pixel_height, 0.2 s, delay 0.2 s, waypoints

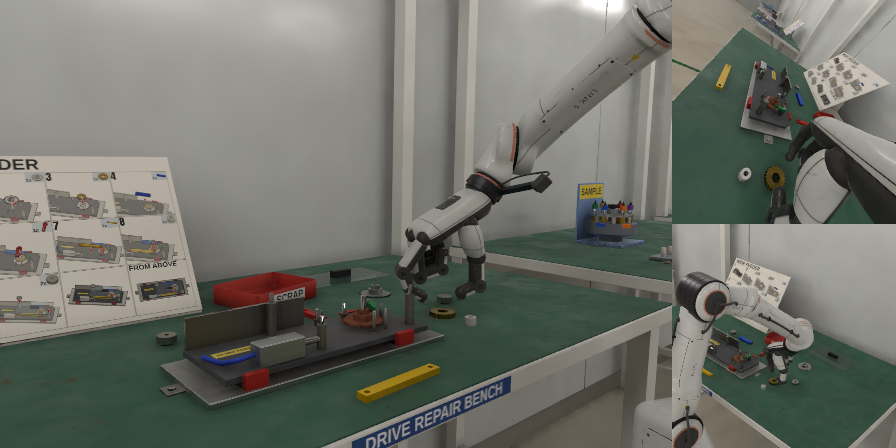R 179 235 893, -1 100 0, -98 -1 -22, 30, tips 24 32 155, 23 103 158, 9 64 91, -14 60 81, -32 59 73. Camera 259, 0 12 99, 100 0 0

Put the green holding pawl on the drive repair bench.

R431267085500499500498t500500500i501499499m500499513r500500510l501497506
